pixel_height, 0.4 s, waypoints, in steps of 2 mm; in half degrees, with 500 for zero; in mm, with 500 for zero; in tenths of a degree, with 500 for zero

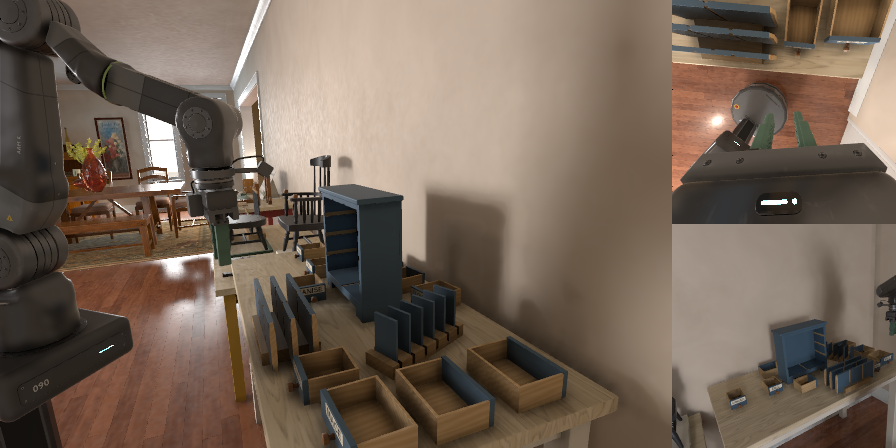R -208 182 614, -2 100 5, 48 6 -88, 28. Base. Camera 1252, -1 21 98, 100 4 0

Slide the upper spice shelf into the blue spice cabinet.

R251260514502436497500
